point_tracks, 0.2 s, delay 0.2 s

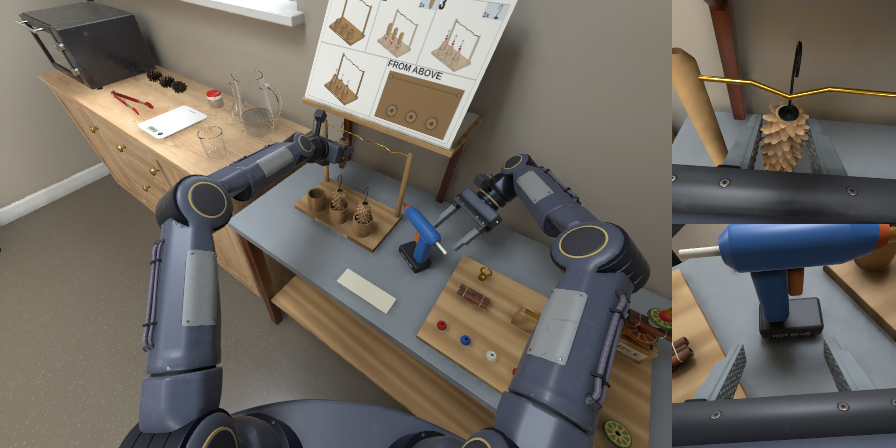R 290 28 764, -68 67 32, -39 -69 62, 74. L 23 -233 892, 55 -25 80, 80 45 -41, 40. Base. Camera 651, 0 -67 -74
0: (484.3, 201.9, 0.726)
1: (457.5, 246.8, 0.735)
2: (435.1, 221.4, 0.793)
10: (319.2, 148.0, 0.796)
11: (350.6, 149.8, 0.879)
12: (334.7, 143.1, 0.904)
base: (0.000, 0.000, 0.000)

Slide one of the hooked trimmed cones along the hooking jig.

0: (484.1, 202.0, 0.726)
1: (457.2, 246.8, 0.735)
2: (435.0, 221.4, 0.793)
10: (315.6, 153.2, 0.794)
11: (346.1, 153.9, 0.880)
12: (332.9, 148.1, 0.900)
